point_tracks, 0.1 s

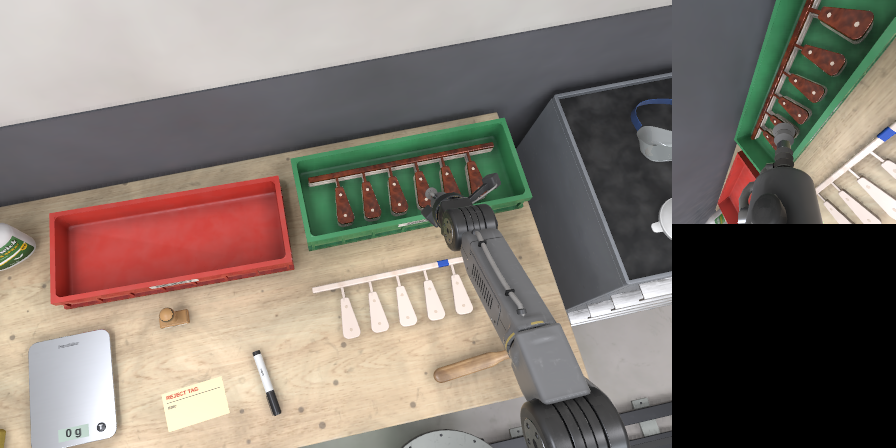R 189 -61 1075, -15 -34 93, 73 60 34, 40. Base. Camera 1170, 0 -32 -95
0: (451.5, 211.6, 0.964)
1: (420.1, 183.1, 1.065)
2: (440.2, 201.7, 1.086)
base: (0.000, 0.000, 0.000)

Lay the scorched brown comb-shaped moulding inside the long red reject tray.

0: (450.1, 201.9, 0.997)
1: (420.7, 179.5, 1.104)
2: (440.9, 198.0, 1.120)
